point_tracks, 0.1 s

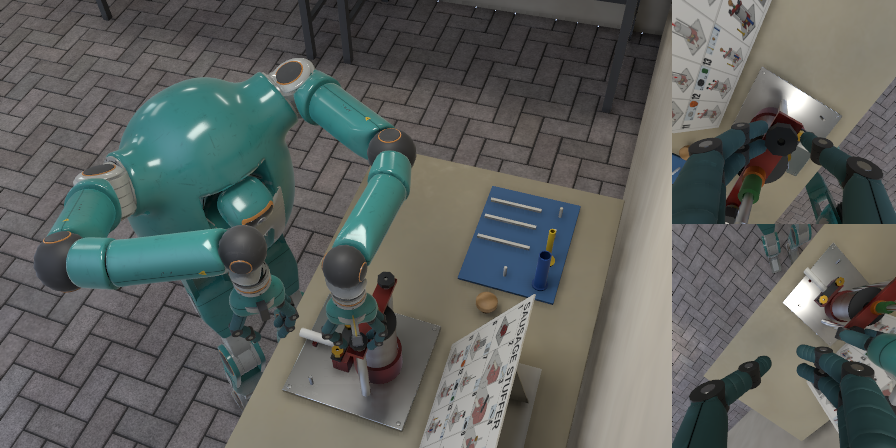R -117 184 1310, 9 62 78, 92 -34 17, 27, tips 0 -22 145, 12 22 147, -12 21 147. L 39 219 1429, 11 63 77, -99 14 3, 35, tips 0 27 146, 12 -25 147, -12 -26 146. Base. Camera 1463, -10 -63 -77
0: (254.9, 291.1, 1.216)
1: (253.9, 334.7, 1.306)
2: (279.5, 324.7, 1.313)
3: (0.000, -0.022, 0.145)
4: (0.012, 0.022, 0.147)
5: (-0.012, 0.021, 0.147)
10: (349.9, 304.2, 1.337)
11: (341.2, 341.4, 1.429)
12: (370.4, 337.5, 1.428)
13: (0.000, 0.027, 0.146)
14: (0.012, -0.025, 0.147)
15: (-0.012, -0.026, 0.146)
base: (0.000, 0.000, 0.000)

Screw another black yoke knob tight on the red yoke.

0: (254.9, 291.0, 1.216)
1: (253.8, 334.7, 1.305)
2: (279.6, 324.7, 1.313)
3: (0.000, -0.023, 0.145)
4: (0.012, 0.021, 0.147)
5: (-0.012, 0.022, 0.147)
10: (350.7, 304.6, 1.336)
11: (344.3, 347.9, 1.420)
12: (368.0, 332.3, 1.436)
15: (-0.012, -0.025, 0.146)
